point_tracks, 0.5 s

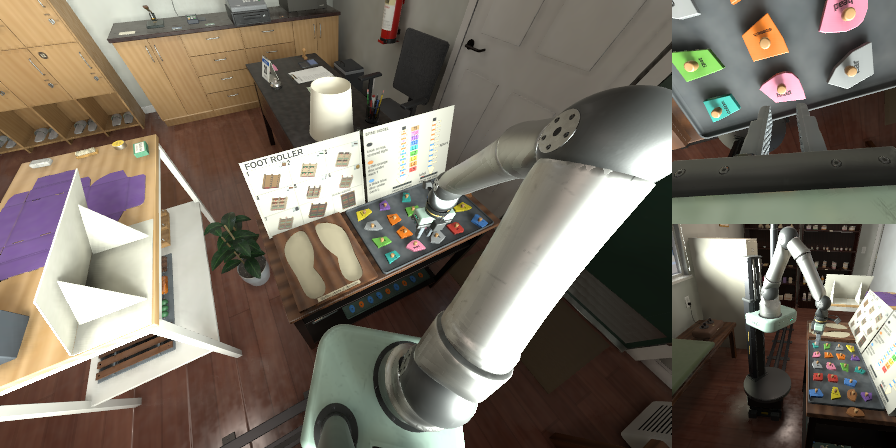R 296 31 762, 0 59 81, 98 -18 13, 25. Base. Head 10 54. Camera 734, 0 -59 -81
0: (434.5, 209.8, 0.665)
1: (415.7, 233.4, 0.759)
2: (428.1, 231.0, 0.765)
base: (0.000, 0.000, 0.000)
head: (0.169, 0.943)

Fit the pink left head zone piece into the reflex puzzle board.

0: (431.2, 212.3, 0.677)
1: (413.0, 235.2, 0.772)
2: (425.2, 232.8, 0.777)
